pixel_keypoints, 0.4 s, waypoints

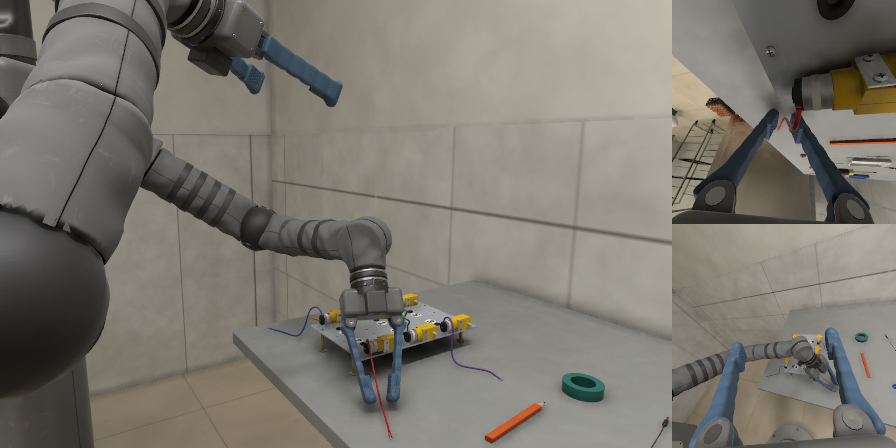R -60 -185 635, 51 21 83, 79 27 -55, 124. L 69 260 725, 8 92 -39, 99 -2 14, 18. Camera 402, 0 -99 -17

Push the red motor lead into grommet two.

L535637502549752500537753504
